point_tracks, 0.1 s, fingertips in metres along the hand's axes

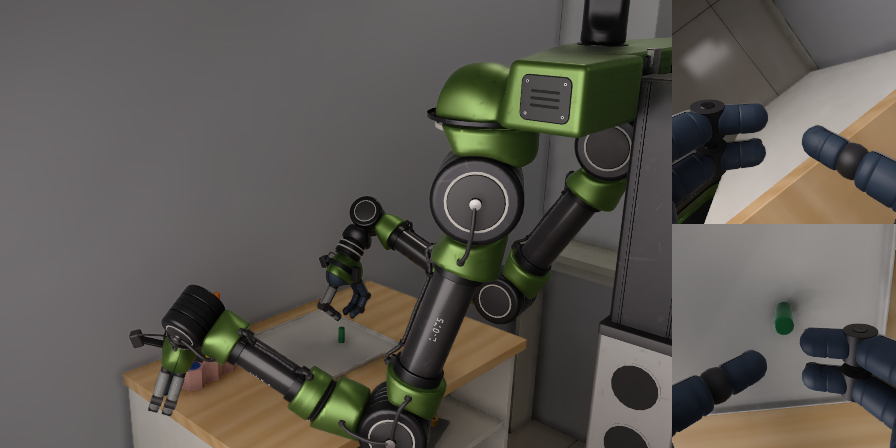R 17 210 1688, -1 95 31, 75 -20 63, 19, tips 0 -18 129, 12 17 131, -12 17 131. L -298 304 1298, -35 86 37, -4 -41 91, 19, tips 0 19 130, 12 -18 131, -12 -17 131. Base. Camera 781, 1 -95 -31
0: (343.3, 267.0, 1.651)
1: (336.2, 319.6, 1.676)
2: (349.0, 314.8, 1.700)
3 thumb: (0.000, -0.018, 0.129)
4 index: (0.012, 0.017, 0.131)
5 middle: (-0.012, 0.017, 0.131)
10: (180.7, 344.1, 1.253)
11: (163.3, 393.0, 1.316)
12: (159.4, 407.4, 1.280)
13 thumb: (0.000, 0.019, 0.130)
14 index: (0.012, -0.018, 0.131)
15 middle: (-0.012, -0.017, 0.131)
base: (0.000, 0.000, 0.000)

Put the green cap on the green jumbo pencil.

0: (343.3, 270.9, 1.655)
1: (336.1, 323.4, 1.679)
2: (349.0, 318.5, 1.704)
10: (180.6, 344.2, 1.253)
11: (163.2, 393.2, 1.315)
12: (159.3, 407.5, 1.280)
14 index: (0.012, -0.017, 0.131)
15 middle: (-0.012, -0.018, 0.130)
